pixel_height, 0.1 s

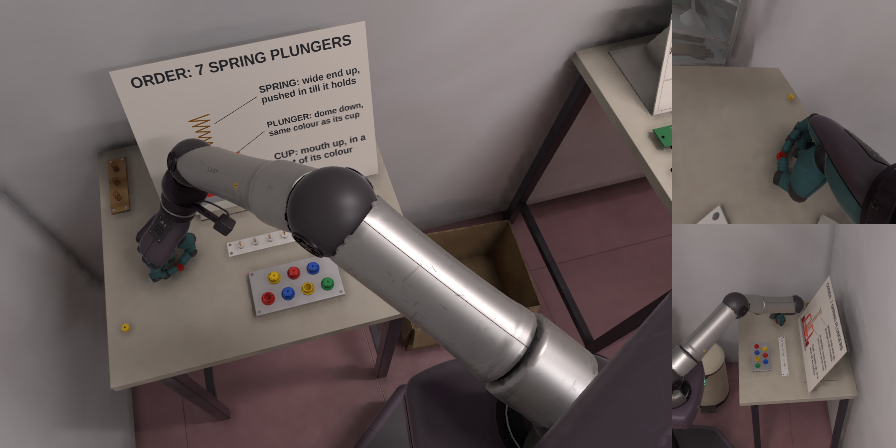R -309 896 385, 0 100 0, -71 0 -70, 1, tips 17 33 106, 19 56 107, 6 43 73, -10 41 65, -21 39 58. Base. Camera 898, -2 88 47, 100 2 0

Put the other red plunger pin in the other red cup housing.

R177266007500500500499t501501500i500498500m500500499r500500498l500500498 B500500500
